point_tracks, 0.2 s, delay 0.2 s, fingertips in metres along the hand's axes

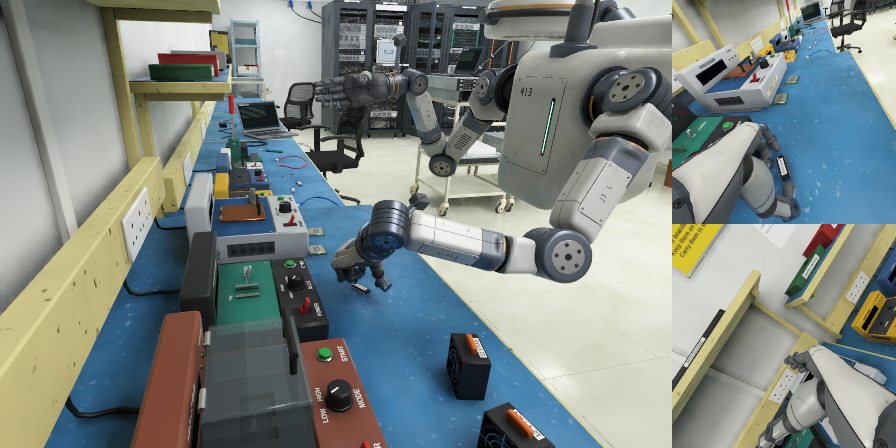R 7 -321 923, -52 32 -79, -85 -7 53, 96, tips 15 -12 123, 21 106 124, 4 106 125, -13 107 122, -28 104 102. L 62 115 797, 22 78 58, 69 29 -66, 30, tips 16 -16 107, 16 -79 108, 6 -43 74, -10 -40 66, -22 -39 60. Camera 428, 2 -93 -38
0: (362.2, 81.1, 1.018)
1: (360.0, 80.5, 0.893)
2: (317.1, 86.2, 0.954)
3 thumb: (0.015, -0.012, 0.123)
4 index: (0.021, 0.106, 0.124)
5 middle: (0.004, 0.106, 0.125)
6 ring: (-0.013, 0.107, 0.122)
7 little: (-0.028, 0.104, 0.102)
10: (354.5, 234.5, 0.728)
11: (375.9, 285.7, 0.781)
12: (357.2, 275.9, 0.814)
13 thumb: (0.016, -0.016, 0.107)
14 index: (0.016, -0.079, 0.108)
15 middle: (0.006, -0.043, 0.074)
16 ring: (-0.010, -0.040, 0.066)
17 little: (-0.022, -0.039, 0.060)

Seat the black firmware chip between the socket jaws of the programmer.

10: (352.2, 236.8, 0.734)
11: (373.1, 287.7, 0.787)
12: (354.7, 277.8, 0.820)
14 index: (0.016, -0.078, 0.107)
17 little: (-0.021, -0.039, 0.060)
